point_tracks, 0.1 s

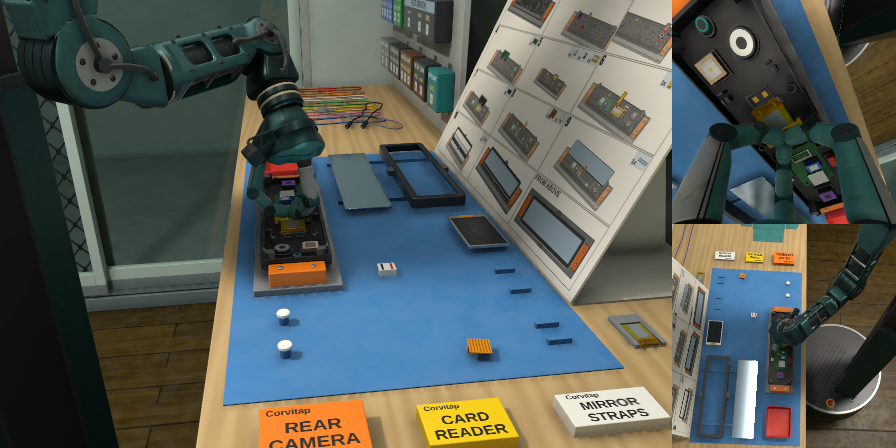R -64 -10 849, 2 91 41, -58 -32 75, 0, tips 0 -8 137, 8 4 137, -7 4 137. Base. Camera 370, -2 -91 -41
0: (286.8, 135.6, 0.799)
1: (295.0, 218.1, 0.841)
2: (287.8, 213.8, 0.856)
3: (0.000, -0.008, 0.137)
4: (0.008, 0.004, 0.137)
5: (-0.007, 0.004, 0.137)
base: (0.000, 0.000, 0.000)

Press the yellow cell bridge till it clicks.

0: (286.8, 142.9, 0.803)
1: (294.7, 224.7, 0.845)
2: (287.4, 220.2, 0.860)
3: (0.000, -0.003, 0.133)
4: (0.000, 0.000, 0.131)
5: (0.001, 0.000, 0.131)
